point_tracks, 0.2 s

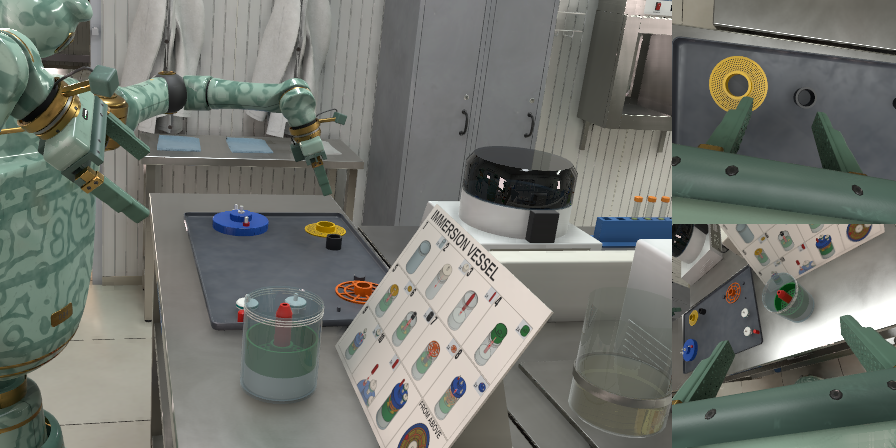R -243 -55 990, 56 54 63, 16 68 -72, 110. L -27 -88 1851, 30 88 36, 14 33 -93, 62. Base. Camera 1522, 9 -95 -31
0: (59.8, 117.5, 0.915)
1: (137.0, 145.8, 1.037)
2: (135.3, 213.5, 0.943)
10: (307.1, 135.8, 1.808)
11: (325.7, 189.6, 1.813)
12: (321.1, 179.2, 1.890)
base: (0.000, 0.000, 0.000)

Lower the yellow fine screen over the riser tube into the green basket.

0: (60.0, 117.6, 0.915)
1: (137.2, 145.9, 1.037)
2: (135.4, 213.7, 0.943)
10: (307.1, 139.6, 1.857)
11: (327.5, 191.1, 1.864)
12: (322.4, 180.7, 1.940)
